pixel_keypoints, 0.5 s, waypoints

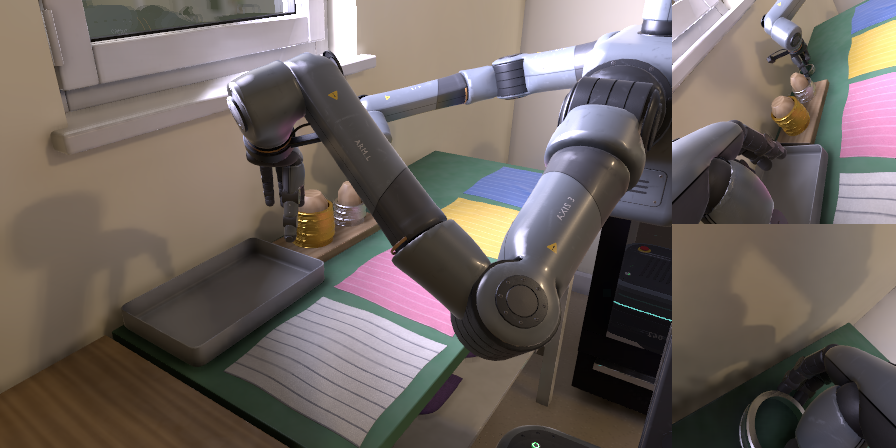R 92 -78 1419, -1 89 46, 26 -45 86, 65, tips 16 6 123, 27 87 125, 6 88 125, -13 40 59. L -66 -14 821, 3 90 44, 5 43 -90, 96, tips 17 13 122, 29 -106 123, 6 -107 125, -18 -107 121. Base. Camera 1344, -3 -90 -43

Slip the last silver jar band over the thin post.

R537352475533429479537414472t502512500i499493500m500494500r500501498 L449368500 B500500500
